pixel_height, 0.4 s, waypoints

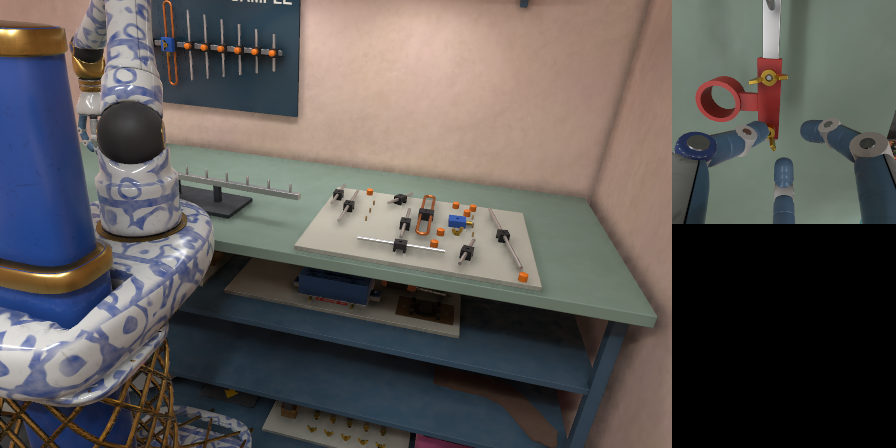R -609 384 1263, 0 100 -1, -70 -1 -71, 33, tips 0 -24 147, 22 12 147, -22 12 147. Base. Camera 500, 2 41 91, 100 -6 0

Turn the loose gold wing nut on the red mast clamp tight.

R101150106500462501501t500499500i500500500m500500500 B500500500
